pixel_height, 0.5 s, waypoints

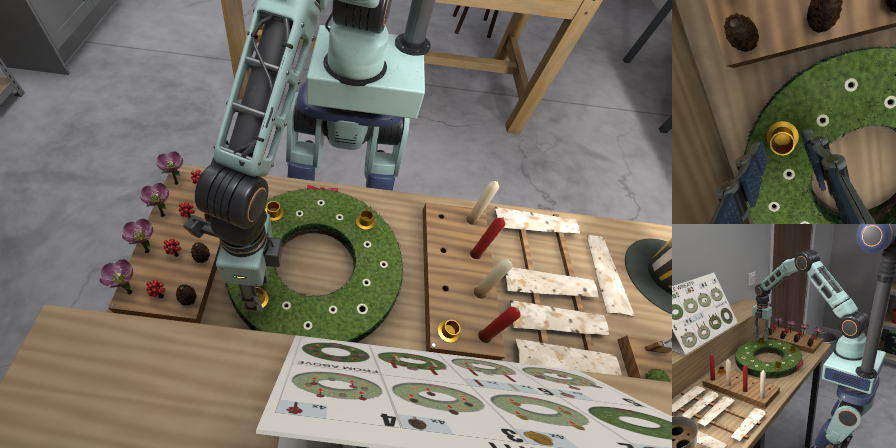R -96 664 291, 1 100 0, 7 0 100, 46. Base. Camera 716, 6 83 55, 100 -7 0

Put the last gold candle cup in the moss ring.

R361302071500502500500
